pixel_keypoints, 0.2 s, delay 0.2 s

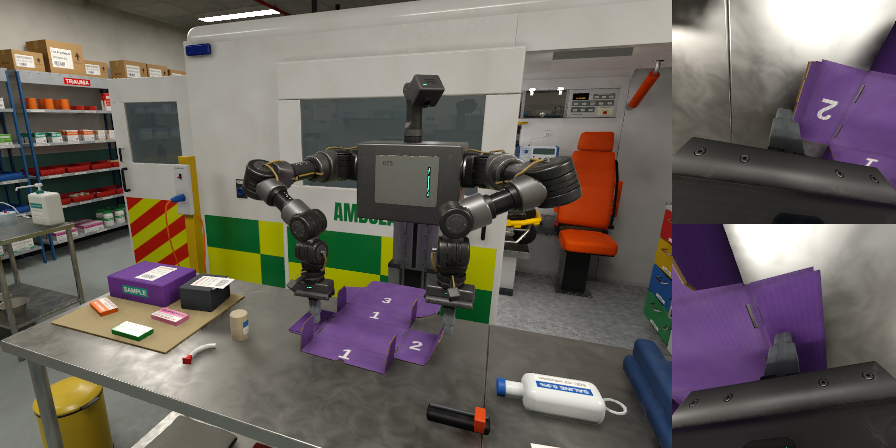R -59 278 1157, 5 97 24, -91 -6 42, 0. L 285 266 990, 2 97 24, -91 -8 42, 0. Base. Camera 586, -1 -97 -26

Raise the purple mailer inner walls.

R477583500482640500476639500 L591592527583654527591657528 B500500500
